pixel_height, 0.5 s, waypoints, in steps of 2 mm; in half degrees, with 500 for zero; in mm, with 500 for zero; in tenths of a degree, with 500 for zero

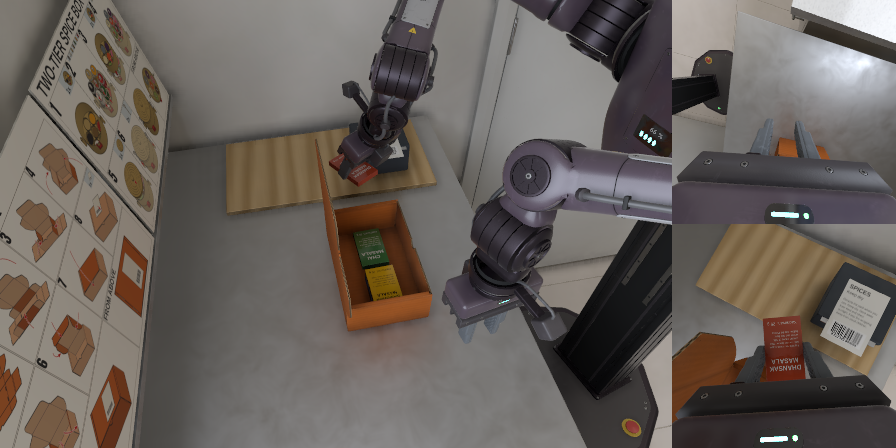R 6 663 735, -29 90 32, 75 0 66, 53. L 169 620 338, 0 100 0, -94 0 -34, 30. Base. Camera 1653, -4 75 66, 100 5 0

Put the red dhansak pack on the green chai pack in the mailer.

R372212486500556499494 L478328516 B500500500
